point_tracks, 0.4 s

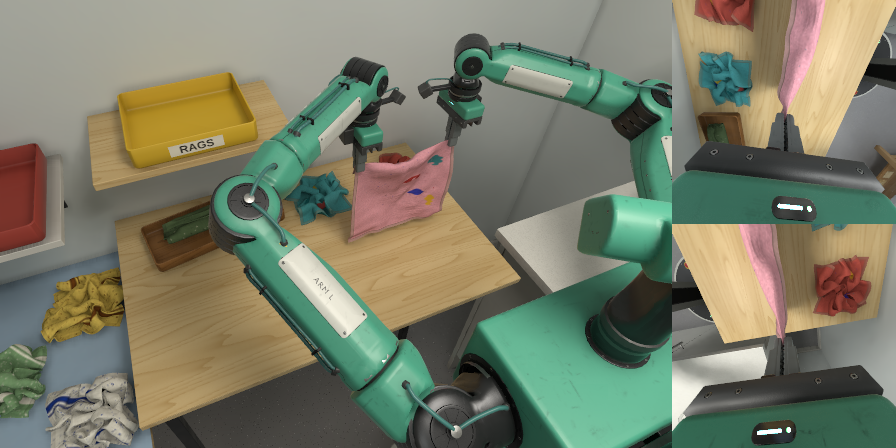R 275 -202 1057, -1 67 74, -38 -69 62, 2. L 52 -132 993, -1 68 74, 39 68 -62, 2. Base. Camera 921, 1 -67 -74
0: (461.3, 94.0, 0.968)
1: (452.7, 141.3, 1.050)
2: (447.6, 135.9, 1.064)
10: (360.8, 118.5, 0.904)
11: (360.1, 167.0, 0.986)
12: (355.9, 161.0, 1.000)
base: (0.000, 0.000, 0.000)

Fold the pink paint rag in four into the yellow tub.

0: (461.4, 94.0, 0.968)
1: (452.5, 141.0, 1.050)
2: (448.0, 136.3, 1.063)
10: (360.7, 118.6, 0.905)
11: (359.8, 166.8, 0.987)
12: (356.1, 161.4, 0.999)
